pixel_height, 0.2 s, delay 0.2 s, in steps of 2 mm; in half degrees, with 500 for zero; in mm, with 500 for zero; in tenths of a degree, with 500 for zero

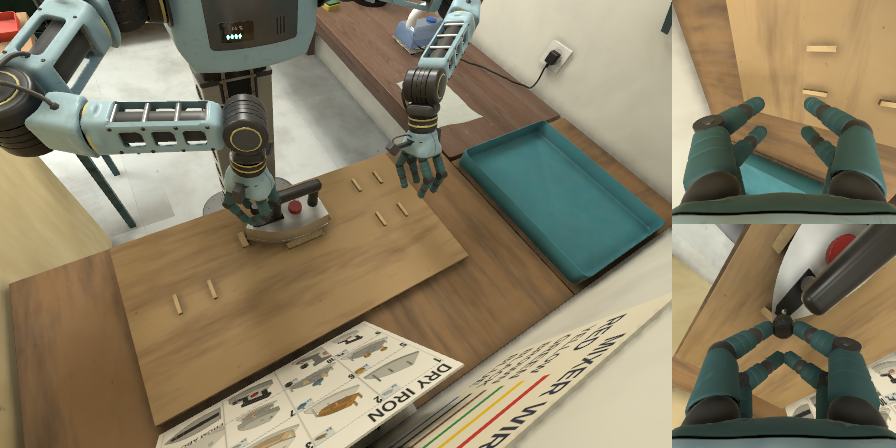R -99 573 387, -3 100 -4, 96 2 -28, 16, tips 19 -17 131, 19 15 131, -19 6 128, -19 -6 128. L 268 572 497, 21 91 -37, -45 43 79, 40, tips 19 28 131, 19 -28 131, -19 -28 131, -19 28 131. Base. Camera 1507, 11 83 54, 99 -13 0

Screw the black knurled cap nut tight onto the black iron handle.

R252217456500499500485t500511497i500484493m500494497r500506497 L418184467500500500501t500500500i500499500m500499500r500500500 B500500500
